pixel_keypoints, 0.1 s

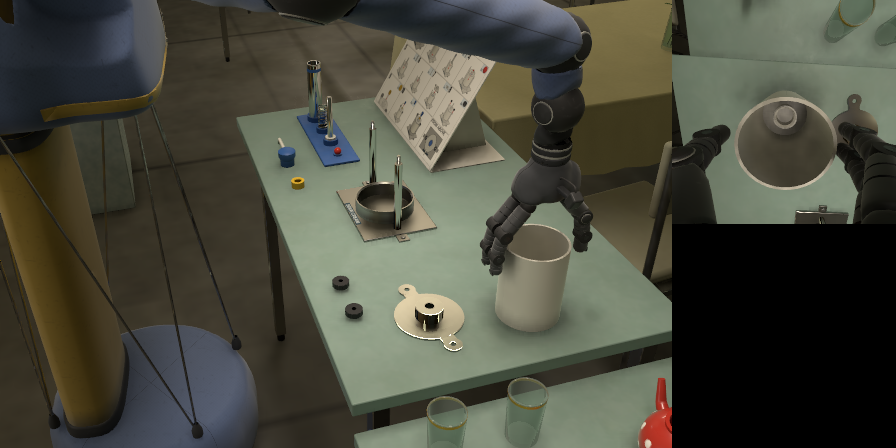R 337 44 1264, 3 83 55, -96 17 -21, 141, tips 0 -83 176, 15 81 178, -15 81 178. Base. Camera 876, -3 -83 -55

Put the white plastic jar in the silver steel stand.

R707447500738526499658550501t500506500i500495500m500495500 B500500500
